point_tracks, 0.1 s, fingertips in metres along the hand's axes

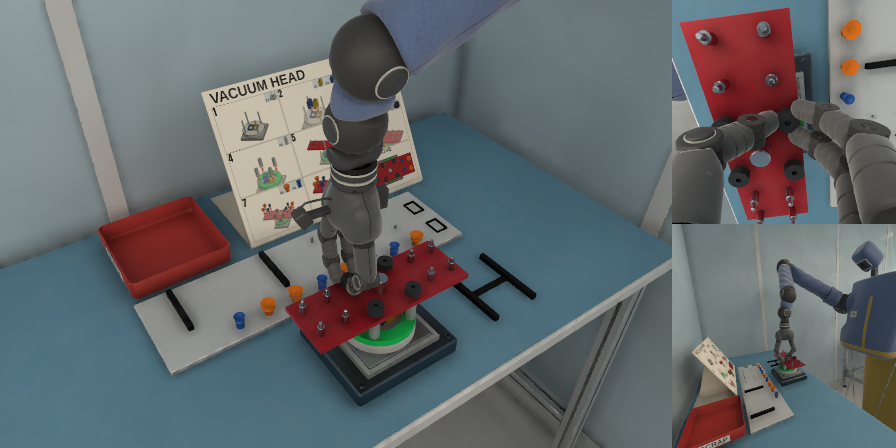R 21 77 883, -1 75 66, -39 -61 69, 10, tips 0 -16 176, 15 16 178, -15 16 178. Base. Camera 755, 0 -78 -63
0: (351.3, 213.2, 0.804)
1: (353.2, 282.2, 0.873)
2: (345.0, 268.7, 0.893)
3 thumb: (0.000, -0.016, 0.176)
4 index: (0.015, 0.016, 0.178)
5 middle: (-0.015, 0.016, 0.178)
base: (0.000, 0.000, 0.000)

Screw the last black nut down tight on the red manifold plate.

0: (349.6, 213.9, 0.803)
1: (349.5, 280.7, 0.875)
2: (347.1, 271.0, 0.890)
3 thumb: (0.000, 0.005, 0.166)
4 index: (0.015, -0.002, 0.170)
5 middle: (-0.015, -0.003, 0.170)
